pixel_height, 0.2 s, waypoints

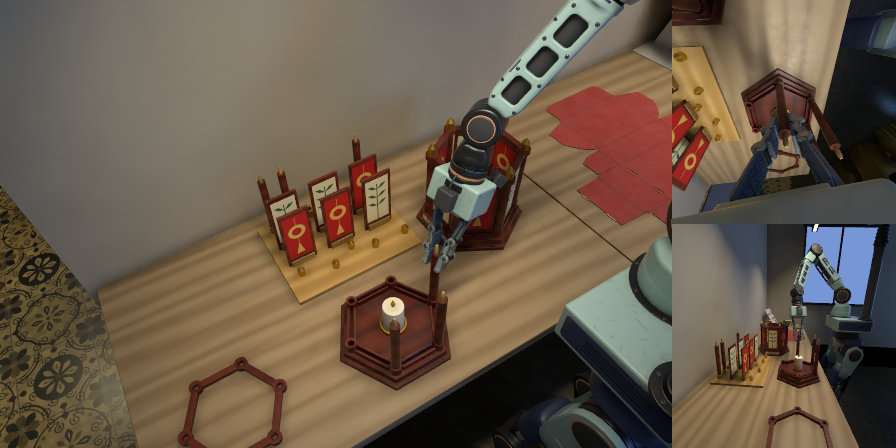R 115 793 599, -26 94 -23, 66 0 -75, 18. Base. Camera 984, -7 75 66, 100 10 0

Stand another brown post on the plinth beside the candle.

R435258186500500500491 B500500500
